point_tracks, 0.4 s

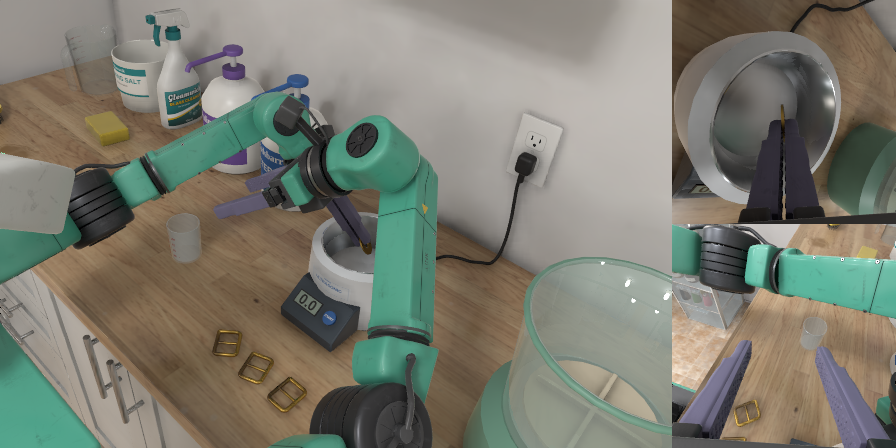R -128 -36 761, -77 18 62, 45 -53 72, 61. L 38 20 900, 50 74 45, 85 -32 -43, 2. Camera 692, 7 -78 -62
0: (305.1, 175.3, 0.687)
1: (220.9, 211.5, 0.732)
2: (255.8, 181.6, 0.790)
10: (320.3, 176.9, 0.845)
11: (365.4, 233.5, 0.895)
12: (353.4, 237.8, 0.904)

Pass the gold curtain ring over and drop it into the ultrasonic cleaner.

0: (304.8, 175.0, 0.687)
1: (220.7, 211.3, 0.732)
2: (255.5, 181.4, 0.790)
10: (327.4, 199.0, 0.867)
11: (370.7, 253.0, 0.918)
12: (360.0, 256.6, 0.926)
